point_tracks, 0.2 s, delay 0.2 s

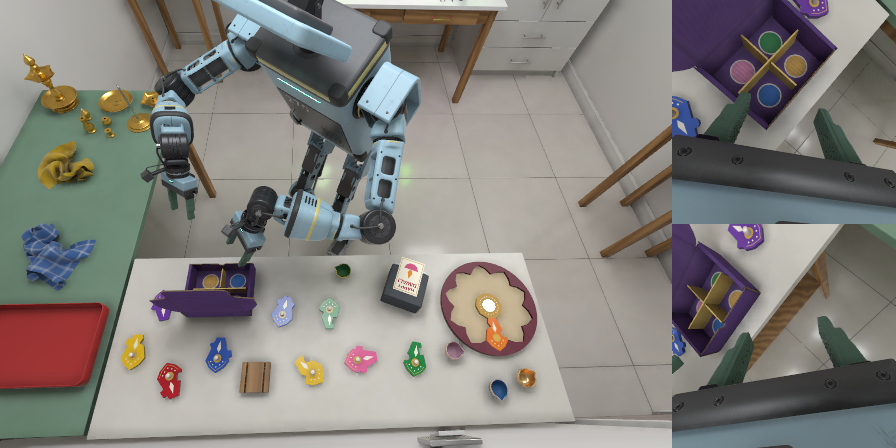R -479 -42 1075, -12 85 50, -81 -38 45, 74. L -294 82 1018, -50 65 58, -53 -75 39, 74. Base. Camera 1096, 3 -48 -88
0: (177.2, 173.8, 1.014)
1: (190.9, 215.1, 1.054)
2: (172.5, 204.2, 1.096)
10: (249.8, 224.3, 0.949)
11: (229.0, 238.4, 1.036)
12: (242.1, 263.3, 0.999)
base: (0.000, 0.000, 0.000)

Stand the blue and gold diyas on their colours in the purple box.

10: (249.7, 224.4, 0.949)
11: (229.0, 238.5, 1.036)
12: (242.1, 263.3, 0.999)
base: (0.001, 0.007, 0.009)
